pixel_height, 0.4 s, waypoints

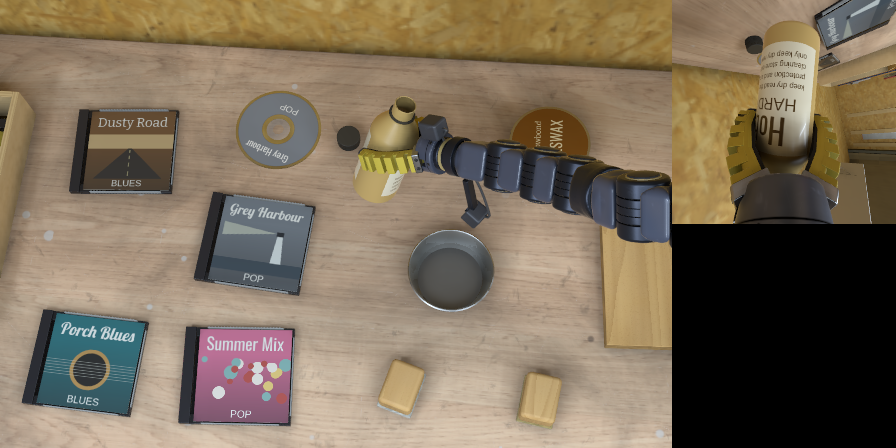R -14 1163 529, -74 52 42, -63 -32 -71, 55. Camera 1310, -6 94 34, 100 7 0

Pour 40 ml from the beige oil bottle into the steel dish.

R385193140476513519488
